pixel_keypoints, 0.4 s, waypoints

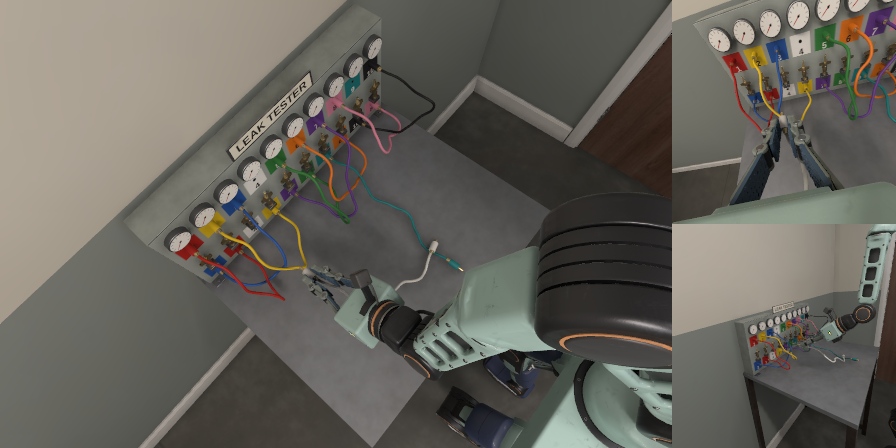R -38 103 795, -61 -25 75, 61 -76 24, 13. Base. Camera 938, -10 -36 -93

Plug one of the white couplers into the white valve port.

R514611519474576522481565517 B500500500
